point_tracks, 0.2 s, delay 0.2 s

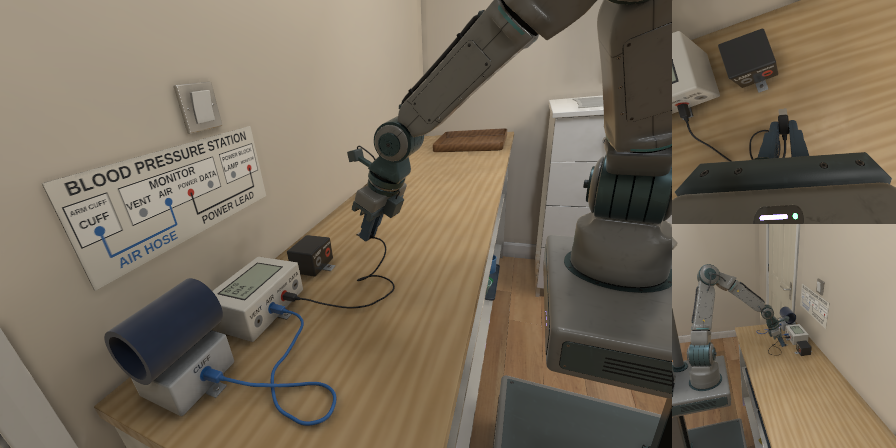R 70 18 742, -18 75 64, 67 -38 64, 14. Base. Camera 1210, -14 -91 -39
0: (382.2, 185.9, 0.665)
1: (362.6, 234.5, 0.731)
2: (372.2, 228.3, 0.753)
base: (0.000, 0.000, 0.000)

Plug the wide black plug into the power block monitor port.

0: (367.0, 207.0, 0.718)
1: (349.2, 252.1, 0.777)
2: (353.0, 248.0, 0.793)
